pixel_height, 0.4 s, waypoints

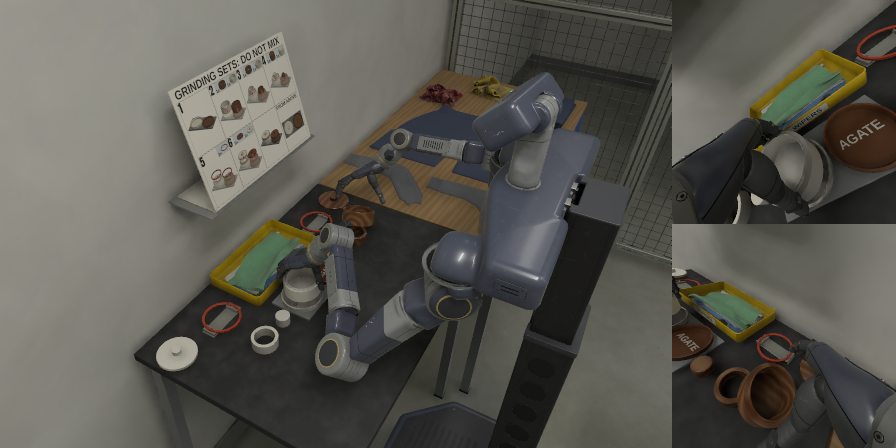R 85 1079 1465, -9 91 -40, -97 0 23, 96, tips 15 -28 114, 21 121 115, 4 122 116, -13 122 112, -29 118 91. L -85 1094 1115, 0 100 0, 87 0 -49, 96, tips 15 11 123, 21 -103 124, 4 -103 126, -13 -99 123, -28 -100 104. Base. Camera 1170, 0 63 78, 100 -1 0

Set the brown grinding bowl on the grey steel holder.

R359199091500500500500t501501500i500500500m500500500r500500501 L302278076500500500489t498471504i499516503m501514500r501505501 B500500500
